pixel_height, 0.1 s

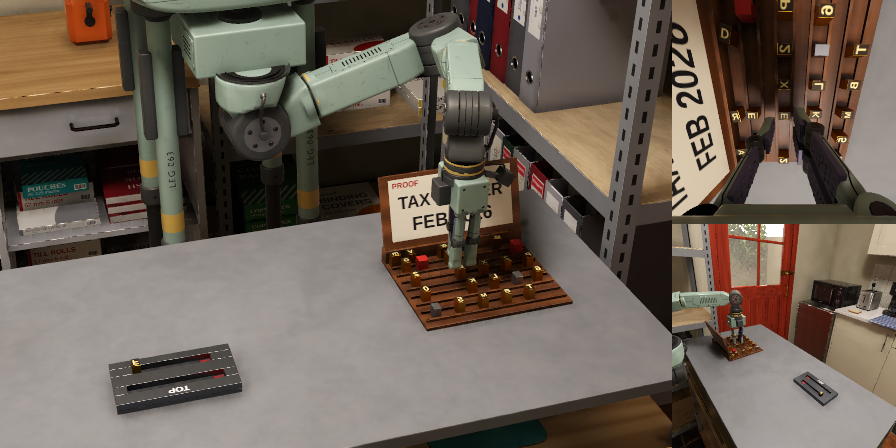R 199 939 1493, 0 100 0, 31 0 -95, 23. Base. Camera 998, 0 51 86, 100 0 0

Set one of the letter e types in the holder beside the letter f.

R457252056
